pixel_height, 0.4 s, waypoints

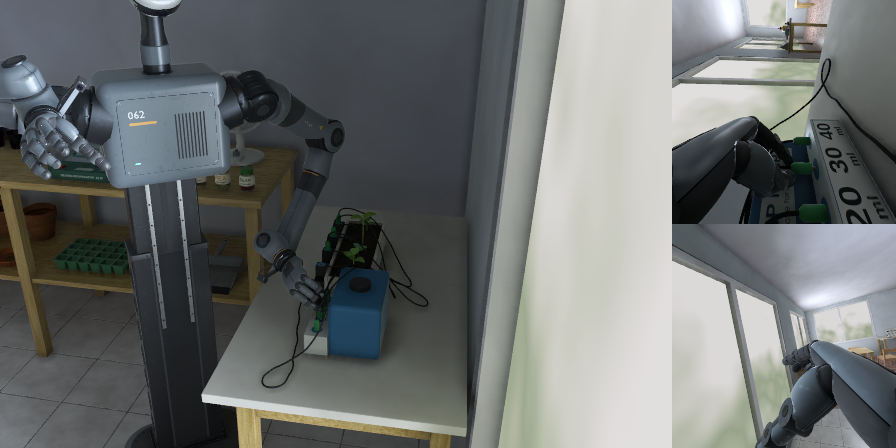R -406 361 992, 76 47 -45, -24 -44 -87, 96, tips 17 -13 122, 29 106 123, 6 107 125, -18 107 121. L -33 896 1414, 79 58 -21, 4 29 96, 0, tips 17 -35 124, 25 -58 125, 6 -44 75, -13 -40 66. Base. Camera 997, 0 43 90, 100 -1 0

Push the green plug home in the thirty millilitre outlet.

R080159636 L320304097500500500500t501491498i499510498m500500499r500500500 B500500500
